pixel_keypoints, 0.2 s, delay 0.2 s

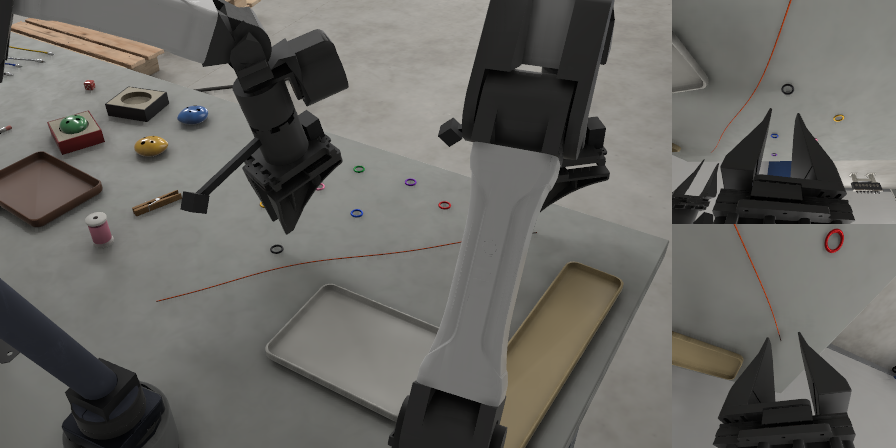R 238 -23 887, 11 78 61, -7 -61 79, 36. L -71 -6 879, 26 66 70, -56 -49 67, 31. Camera 576, -5 -79 -61

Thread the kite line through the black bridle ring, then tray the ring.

R686359504684491513676463498 L410402508434488507454516507
